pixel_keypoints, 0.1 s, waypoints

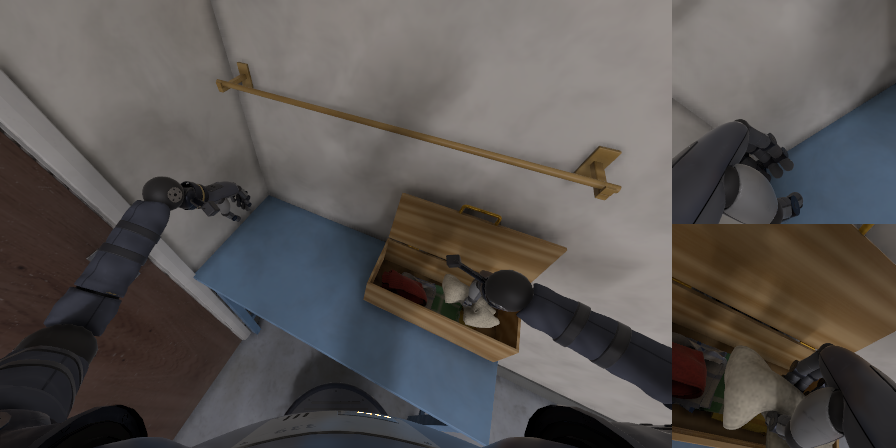R 348 196 664, -10 70 71, 65 -50 58, 12, tips 18 33 124, 21 61 125, 5 60 124, -13 56 122, -28 57 109. L -273 -34 735, 14 54 83, -45 78 -43, 24, tips 15 -27 124, 21 -66 125, 4 -66 126, -13 -66 122, -28 -69 109. Base. Head 0 52. Camera 836, 0 -61 -79

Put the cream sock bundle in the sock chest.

R657569509632610517634602505t499514495i499492498m499498499r500500500l500500500 L384439500400492498411471503t500501501i500500500m500500500r500500500l500500500 B500500501
